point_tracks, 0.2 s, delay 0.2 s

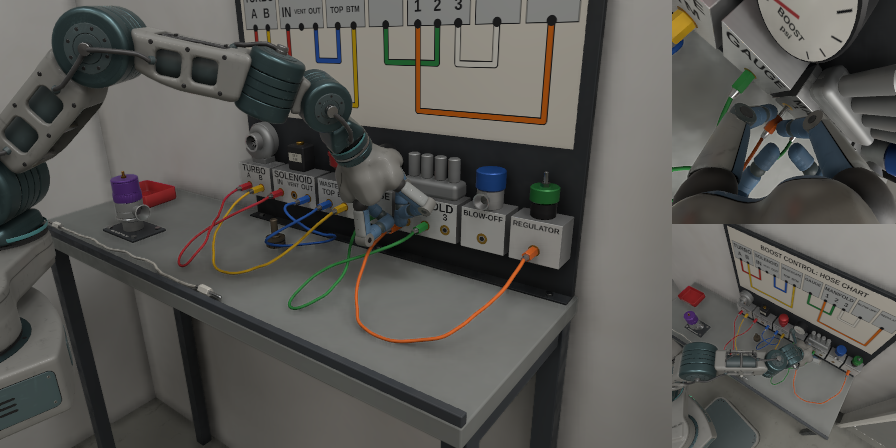R 105 -4 922, 48 62 62, 72 12 -69, 27, tips 0 -25 162, -1 0 150, 0 20 124, -21 0 124. Base. Camera 431, -5 -93 -36
0: (366.4, 170.5, 0.848)
1: (388.3, 218.6, 0.938)
2: (411.1, 222.0, 0.906)
3: (0.000, -0.025, 0.162)
4: (-0.001, 0.000, 0.150)
5: (0.000, 0.020, 0.124)
6: (-0.021, 0.000, 0.124)
base: (0.000, 0.000, 0.000)

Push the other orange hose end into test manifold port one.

0: (369.1, 169.3, 0.853)
1: (394.3, 217.7, 0.938)
2: (409.9, 219.9, 0.916)
3: (0.000, -0.016, 0.159)
4: (0.001, 0.000, 0.151)
5: (0.000, 0.021, 0.125)
6: (-0.020, 0.000, 0.124)
